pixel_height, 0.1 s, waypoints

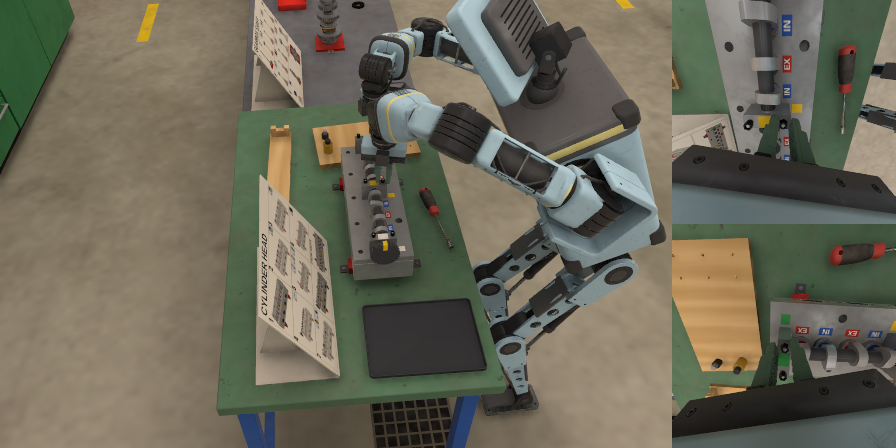R 72 1058 1369, 0 100 0, 35 0 -94, 18. L 85 1058 1175, 0 100 0, 99 0 -17, 16. Base. Camera 1229, -3 72 69, 100 4 0

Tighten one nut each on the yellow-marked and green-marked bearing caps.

R374132170500501500482 L382177171500501500484 B500500500
